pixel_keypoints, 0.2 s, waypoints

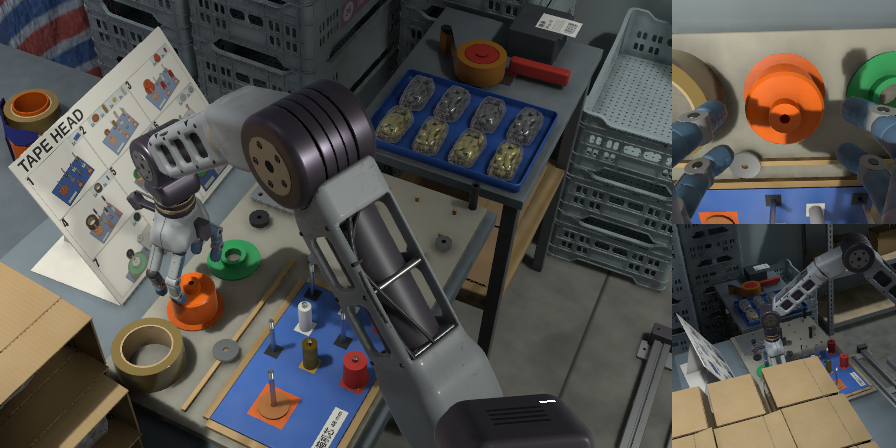R -235 75 1394, 0 69 73, 46 -65 61, 79, tips 18 -47 147, 18 47 147, -18 48 146, -18 -47 146. Base. Camera 1169, 0 -69 -72

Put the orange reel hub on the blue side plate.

R344498506337605506370546504t500499500i500500500m500500500r500500500 B500500500
